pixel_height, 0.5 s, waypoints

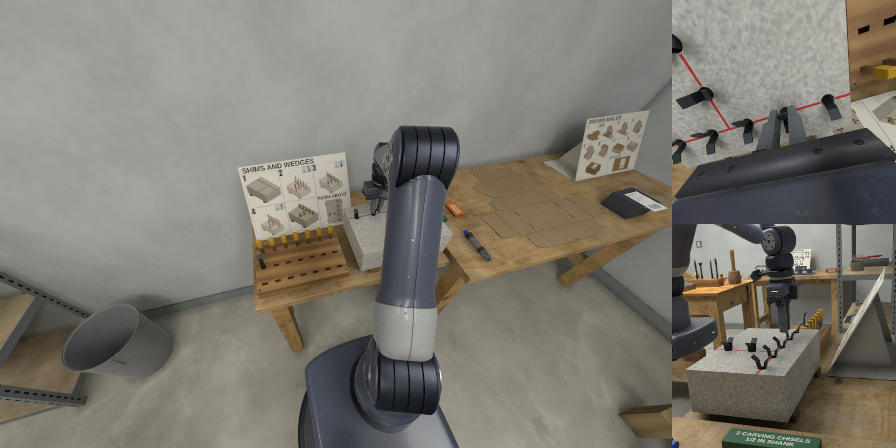R 148 579 606, -2 100 -1, -97 -2 -25, 14. Base. Camera 699, 0 74 68, 100 0 0

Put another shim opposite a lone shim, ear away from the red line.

R374211106500500500486 B500500500
